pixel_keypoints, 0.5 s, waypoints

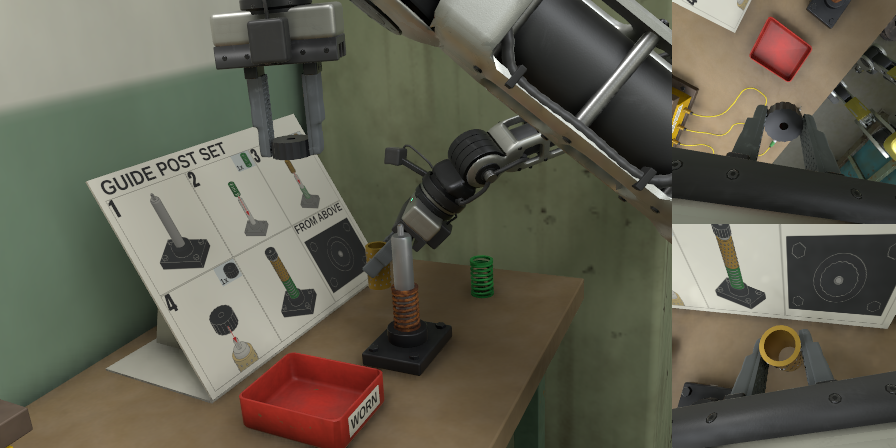R 57 55 1021, -62 68 39, 23 -32 92, 32. L -42 -77 666, 9 95 31, 98 -3 -19, 36. Camera 454, -9 -95 -31

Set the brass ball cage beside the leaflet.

R595493506537584511543567502 L440178499467375504444376494
